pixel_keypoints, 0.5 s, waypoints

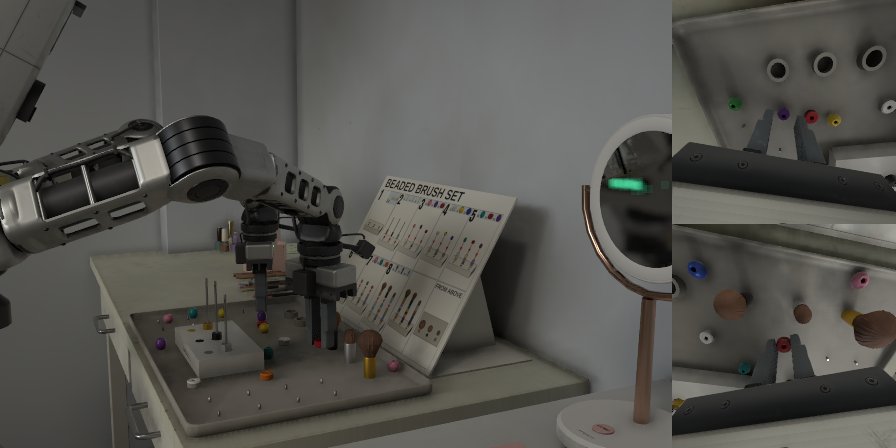R -23 178 1116, 1 99 16, 72 11 -69, 19. L -140 147 1343, 1 99 16, 7 16 -98, 29. Base. Camera 1147, 0 -99 -16

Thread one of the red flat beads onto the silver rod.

R420483475418595476427602474 L424521500425620500426610500 B500500499
